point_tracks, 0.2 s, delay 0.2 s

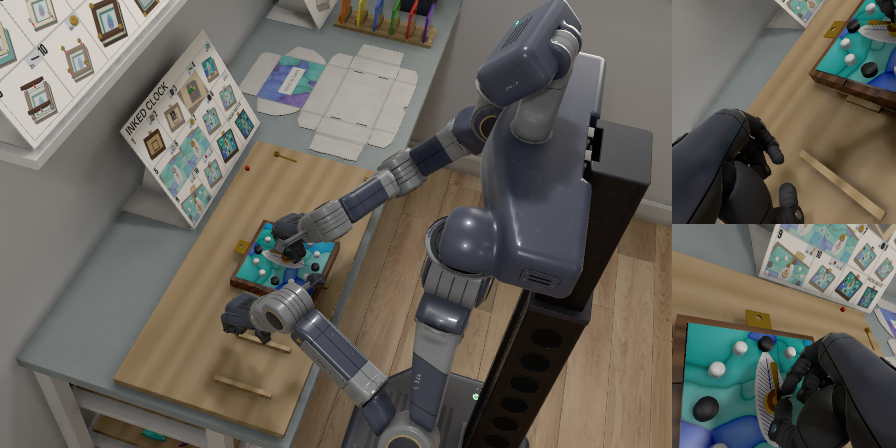R -108 69 1637, -8 67 74, -62 -61 49, 0, tips 17 37 105, 19 57 106, 6 43 74, -10 40 66, -21 39 59. L -167 213 1464, -6 67 74, 73 54 -43, 11, tips 17 -29 107, 18 -65 108, 6 -44 74, -10 -40 66, -21 -39 60. Base. Camera 1330, 6 -67 -74
0: (288.1, 217.6, 1.549)
1: (289.1, 257.0, 1.632)
2: (283.8, 251.2, 1.642)
3: (0.017, 0.037, 0.105)
4: (0.019, 0.057, 0.106)
5: (0.006, 0.043, 0.074)
6: (-0.010, 0.040, 0.066)
7: (-0.021, 0.039, 0.059)
10: (249.3, 294.3, 1.376)
11: (255.9, 335.3, 1.458)
12: (245.4, 326.0, 1.471)
13: (0.017, -0.029, 0.107)
14: (0.018, -0.065, 0.108)
15: (0.006, -0.044, 0.074)
16: (-0.010, -0.040, 0.066)
17: (-0.021, -0.039, 0.060)
base: (0.000, 0.000, 0.000)

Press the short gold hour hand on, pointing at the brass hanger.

0: (287.5, 221.7, 1.557)
1: (289.4, 260.6, 1.641)
2: (284.1, 255.0, 1.651)
3: (0.018, 0.042, 0.102)
4: (0.020, 0.051, 0.104)
5: (0.006, 0.043, 0.071)
6: (-0.010, 0.040, 0.063)
7: (-0.021, 0.039, 0.057)
10: (248.7, 294.2, 1.376)
11: (255.4, 335.2, 1.458)
12: (244.9, 326.0, 1.471)
17: (-0.021, -0.040, 0.060)
